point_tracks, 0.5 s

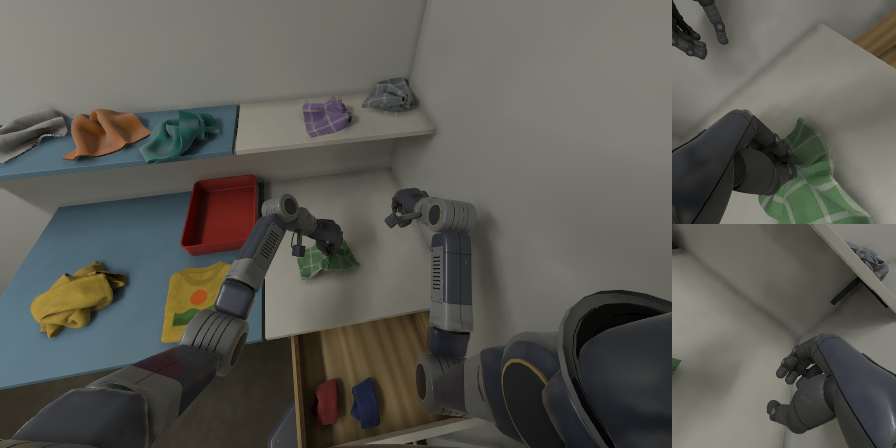R 179 -21 721, -3 44 90, -17 -89 43, 28, tips 15 25 124, 21 69 125, 4 69 125, -13 69 122, -28 71 109. L -18 86 777, 0 62 79, -98 16 -12, 0, tips 15 -39 125, 22 -51 126, 4 -48 126, -13 -47 122, -27 -49 109. Base. Head -10 52. Camera 1490, 0 -61 -79
0: (411.0, 192.3, 0.613)
1: (400.7, 223.2, 0.711)
2: (395.9, 208.2, 0.731)
3: (0.015, 0.025, 0.124)
4: (0.021, 0.069, 0.125)
5: (0.004, 0.069, 0.125)
6: (-0.013, 0.069, 0.122)
7: (-0.028, 0.071, 0.109)
10: (328.1, 227.6, 0.683)
11: (325.8, 251.8, 0.776)
12: (332.3, 250.7, 0.779)
13: (0.015, -0.039, 0.125)
14: (0.022, -0.051, 0.126)
15: (0.004, -0.048, 0.126)
16: (-0.013, -0.047, 0.122)
17: (-0.027, -0.049, 0.109)
base: (0.000, 0.000, 0.000)
head: (-0.174, 0.906)

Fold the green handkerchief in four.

0: (408.9, 194.1, 0.621)
1: (399.8, 225.3, 0.716)
2: (392.5, 211.2, 0.737)
4: (0.021, 0.068, 0.125)
5: (0.004, 0.069, 0.126)
7: (-0.027, 0.071, 0.109)
10: (327.5, 230.3, 0.694)
11: (325.3, 253.8, 0.787)
12: (331.7, 252.7, 0.790)
13: (0.021, -0.081, 0.100)
14: (0.018, -0.026, 0.113)
15: (0.005, -0.035, 0.119)
